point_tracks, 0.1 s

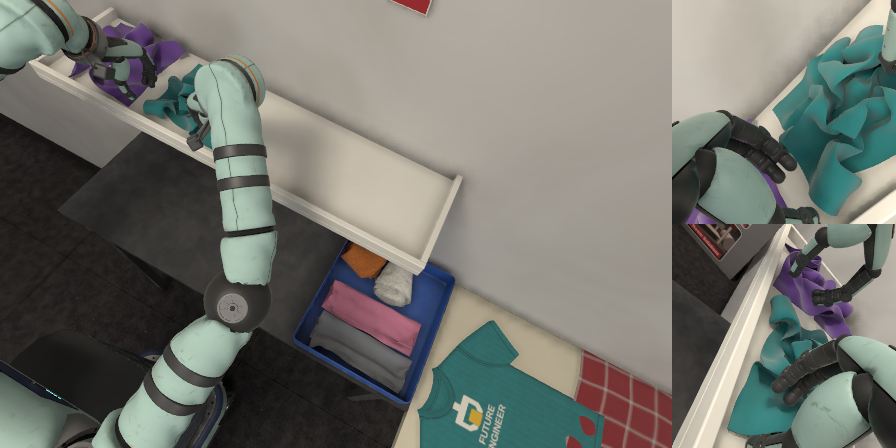R -230 -172 666, -7 39 92, -69 -68 24, 37, tips 13 14 105, 18 64 106, 3 64 106. L -359 -250 660, -14 49 86, -39 77 -51, 31, tips 12 -17 104, 18 -62 105, 3 -61 105. Base. Camera 1776, 12 -45 -89
0: (191.6, 81.9, 0.556)
1: (220.6, 140.1, 0.659)
2: (201.8, 121.1, 0.673)
3: (0.013, 0.014, 0.105)
4: (0.018, 0.064, 0.106)
5: (0.003, 0.064, 0.106)
10: (114.1, 23.9, 0.557)
11: (130.0, 95.5, 0.647)
12: (148.6, 79.3, 0.673)
13: (0.012, -0.017, 0.104)
14: (0.018, -0.062, 0.105)
15: (0.003, -0.061, 0.105)
base: (0.000, 0.000, 0.000)

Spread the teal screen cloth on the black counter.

0: (192.6, 82.8, 0.558)
1: (221.4, 140.7, 0.661)
2: (202.6, 121.7, 0.675)
10: (115.4, 23.6, 0.558)
11: (133.1, 96.7, 0.646)
12: (148.2, 79.4, 0.674)
13: (0.013, -0.018, 0.104)
14: (0.018, -0.061, 0.105)
15: (0.003, -0.062, 0.105)
